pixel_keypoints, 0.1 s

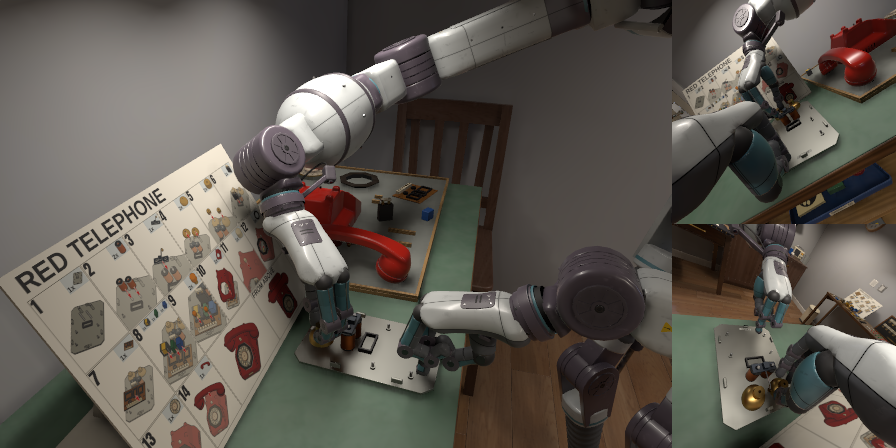R -21 146 725, 2 91 41, 47 35 -81, 17, tips 22 39 153, 33 76 155, 9 76 154. L 127 200 679, -26 82 51, 91 39 -16, 0, tips 30 -54 100, 25 -62 154, 8 -54 93. Base. Camera 503, 1 -90 -44

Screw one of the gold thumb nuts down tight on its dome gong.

R481538500480639496489653505t499504500i500495500m500495500 L622625505596723504583715504t500499500i499494501m500500500 B500500500
